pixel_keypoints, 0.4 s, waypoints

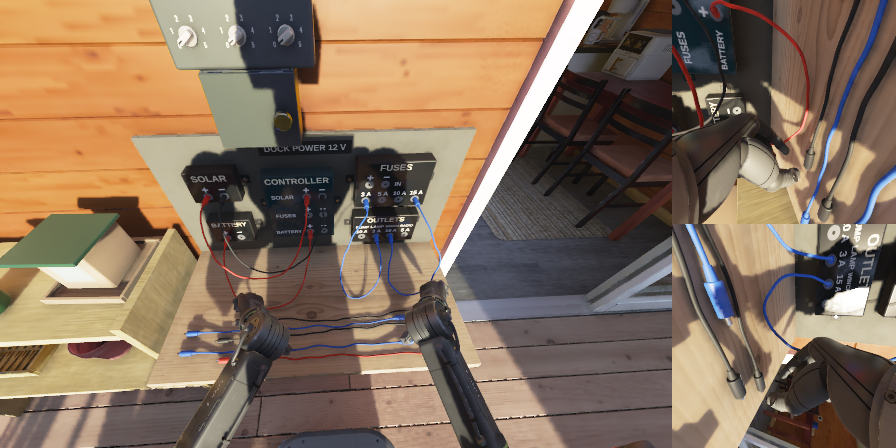R 279 208 656, 69 43 58, -14 -71 69, 12, tips 13 22 105, 12 58 105, 5 36 62, -8 33 56, -18 32 50. L -242 234 629, -69 49 53, -3 71 -70, 11, tips 12 -23 104, 13 -56 105, 5 -37 63, -9 -34 55, -18 -32 50. Base. Camera 654, 0 -70 -71

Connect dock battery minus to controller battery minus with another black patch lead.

R580597501605621505600609497t500500500i500499500m500501500r500500500l500500500 L431612502403642506406628497t501500500i500500499m500500500l501500499 B500500500
